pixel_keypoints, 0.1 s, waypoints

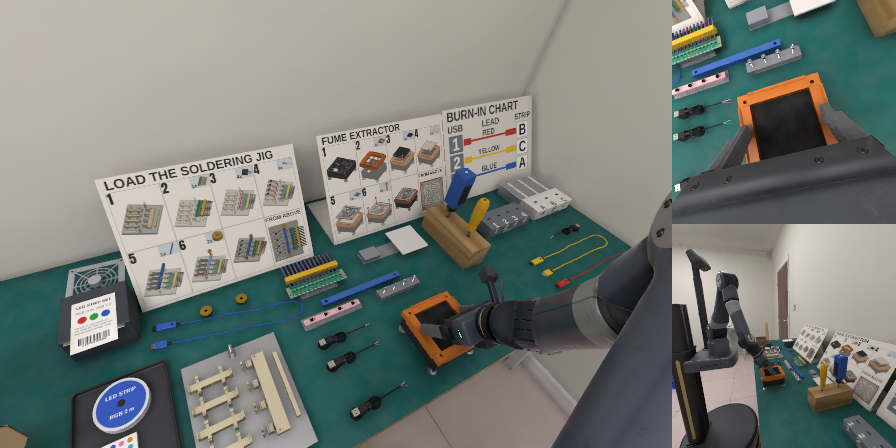R 233 202 715, -33 22 92, 89 -26 38, 97. Base. Camera 701, 8 -72 -69

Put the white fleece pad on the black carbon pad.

R653636488589649490631618490 B500500500
